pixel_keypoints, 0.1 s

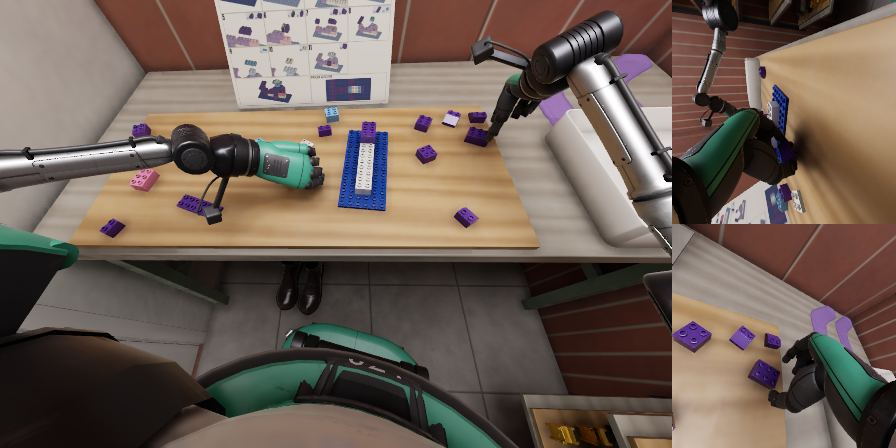R 341 -213 513, 5 48 88, 46 -79 41, 32, tips 15 14 124, 15 79 125, 6 43 74, -10 40 66, -21 39 60. L -52 -107 498, 30 -24 92, -92 -31 23, 15, tips 15 -24 124, 15 -65 125, 7 -44 64, -10 -41 57, -22 -41 52. Base. Camera 420, -4 -49 -87

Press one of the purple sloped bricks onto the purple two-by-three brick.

R692265500652363503657342497t500501500m500500500r500500499l500500500 L444414463469414471478418478t502478494i504521493m500499498r500500500l500499498 B500500500
